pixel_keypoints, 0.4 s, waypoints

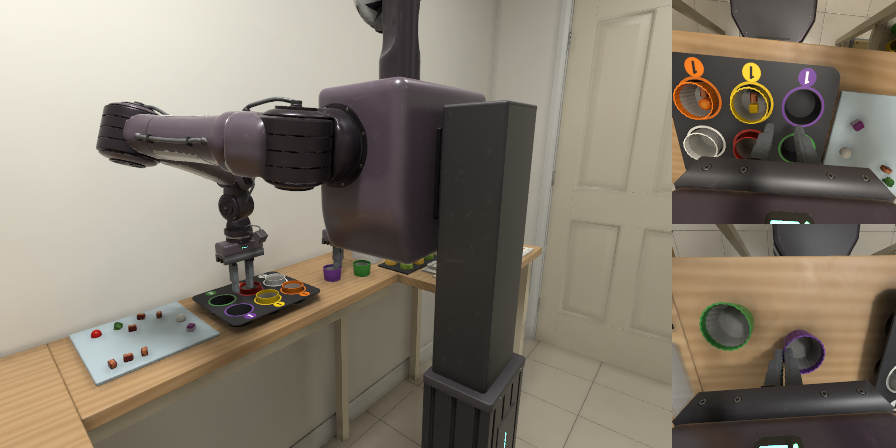R 6 132 1194, -3 98 17, -66 11 -74, 3. L -240 157 941, 2 97 23, -70 17 -69, 29. Base. Camera 442, -2 -97 -23

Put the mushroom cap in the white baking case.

R502505499502559497499560503 L338545443333620443354610445 B500500500
